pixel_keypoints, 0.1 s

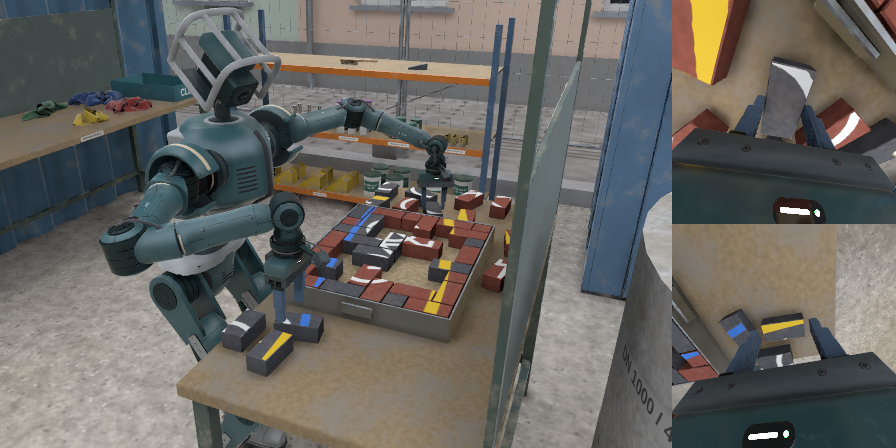R -93 165 1188, 0 91 41, -41 38 -83, 68. L 328 -62 1972, 1 91 41, -100 0 2, 52. Base. Camera 811, 0 -91 -41

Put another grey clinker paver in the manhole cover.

L597418498587468498605468498
